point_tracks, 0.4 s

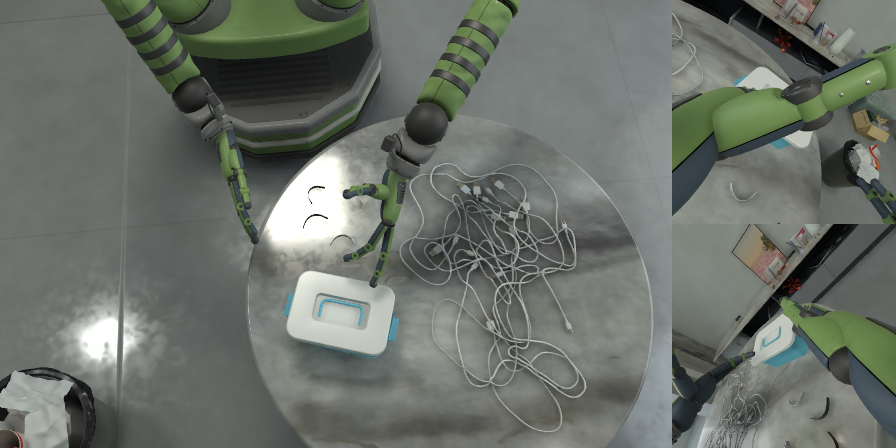R -101 -89 1261, 95 30 12, -28 94 -18, 31, tips 62 122 85, 27 162 112, 4 174 119. L 7 -2 1237, -83 35 42, -33 -94 12, 107, tips 144 -20 46, 23 -110 144, 4 -173 119. Camera 1777, -3 -36 -93
0: (225.2, 158.8, 1.247)
1: (287.7, 166.2, 1.266)
2: (280.1, 190.1, 1.257)
3: (0.062, 0.122, 0.085)
4: (0.027, 0.162, 0.112)
5: (0.004, 0.174, 0.119)
10: (392.5, 199.1, 1.186)
11: (327.5, 191.4, 1.245)
12: (349.4, 252.9, 1.229)
13: (0.144, -0.020, 0.046)
14: (0.023, -0.110, 0.144)
15: (0.004, -0.173, 0.119)

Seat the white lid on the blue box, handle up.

0: (225.3, 158.9, 1.247)
1: (287.8, 166.2, 1.266)
2: (280.3, 190.0, 1.257)
3: (0.063, 0.122, 0.084)
4: (0.028, 0.162, 0.112)
10: (371.3, 239.8, 1.158)
11: (305.6, 230.0, 1.216)
12: (328.3, 293.2, 1.203)
13: (0.144, -0.020, 0.045)
14: (0.022, -0.110, 0.145)
